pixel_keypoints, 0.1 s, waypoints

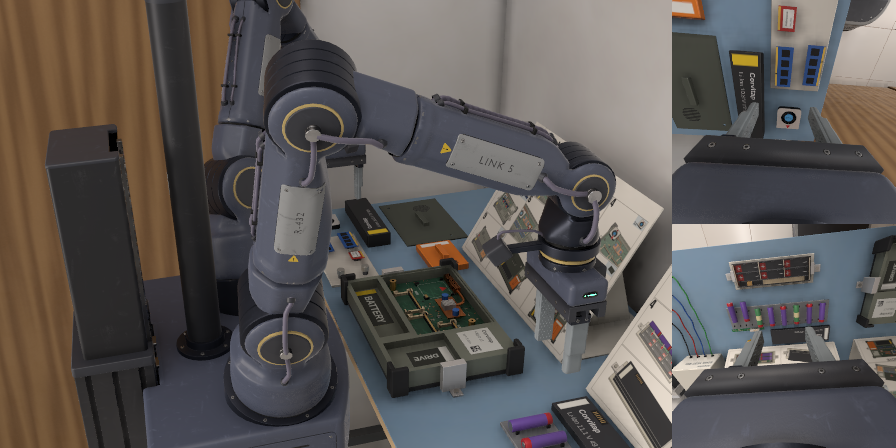R 271 149 1026, 3 89 45, -25 -43 87, 60. L 6 -62 1782, 3 89 45, -97 13 -20, 72. Base. Camera 845, -3 -89 -45

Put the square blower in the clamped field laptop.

R728553500735708500704654500 L487378534469458533509450533 B500500500
